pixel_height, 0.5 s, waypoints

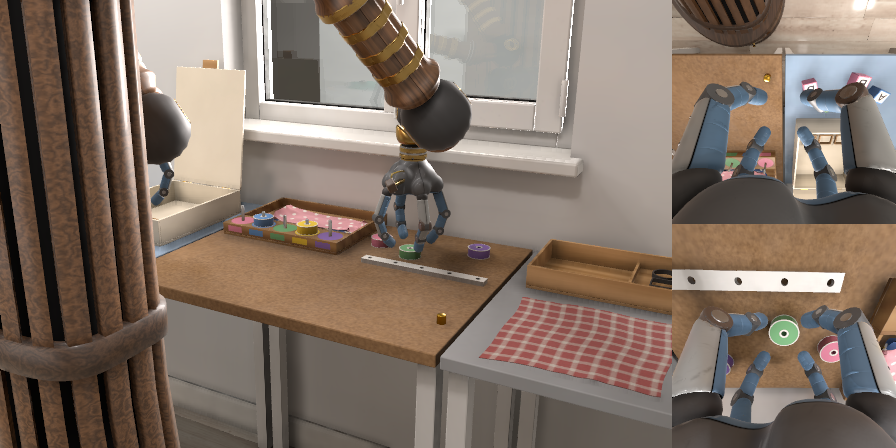R 165 516 1517, 0 100 0, -26 0 96, 71, tips 0 -45 179, 46 0 179, 0 46 179, -46 0 179. L -433 411 1472, 0 100 0, -96 0 -26, 70, tips 0 45 179, 45 0 178, 0 -45 179, -45 0 179. Base. Camera 560, 0 30 95, 100 0 0

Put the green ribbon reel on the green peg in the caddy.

R410246021500500500481t500512500i491500500m500491500r507500500 L132198149500500500501t500501500i499500500m500500500r500500500 B500500500
